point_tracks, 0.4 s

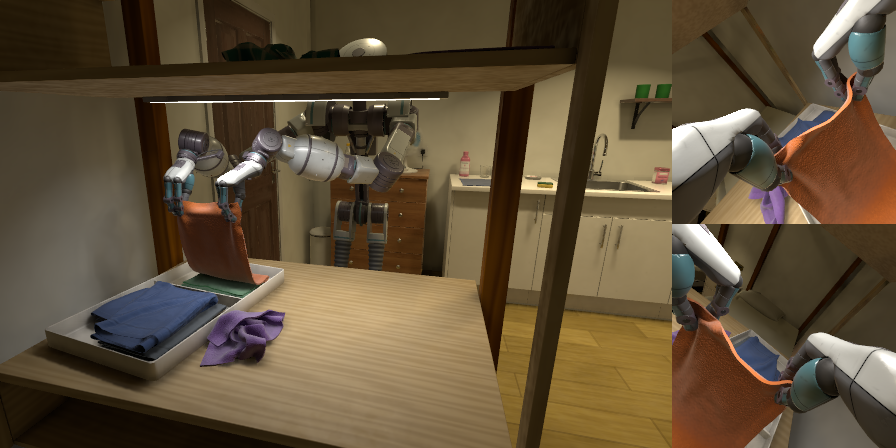R -499 -46 1212, -5 99 13, -19 12 -97, 0, tips 23 50 154, 30 67 156, 8 60 155. L -315 -26 1147, -5 99 14, 61 -8 78, 0, tips 21 -48 154, 28 -66 155, 7 -62 155. Base. Camera 1383, 0 -96 -27
0: (178.8, 170.9, 1.197)
1: (180.7, 208.4, 1.222)
2: (177.0, 208.9, 1.202)
3: (0.023, 0.050, 0.154)
4: (0.030, 0.067, 0.156)
5: (0.008, 0.060, 0.155)
10: (231.2, 174.4, 1.131)
11: (233.5, 214.1, 1.155)
12: (228.0, 214.5, 1.140)
13: (0.021, -0.048, 0.154)
14: (0.028, -0.066, 0.155)
15: (0.007, -0.062, 0.155)
base: (0.000, 0.000, 0.000)

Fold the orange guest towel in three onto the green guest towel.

0: (178.5, 174.1, 1.197)
1: (180.6, 211.6, 1.223)
2: (176.9, 212.2, 1.203)
3: (0.026, 0.085, 0.138)
4: (0.028, 0.043, 0.145)
5: (0.007, 0.049, 0.148)
10: (230.8, 178.1, 1.130)
11: (233.4, 217.7, 1.156)
12: (227.9, 218.2, 1.140)
13: (0.026, -0.084, 0.137)
14: (0.029, -0.043, 0.144)
15: (0.007, -0.049, 0.148)
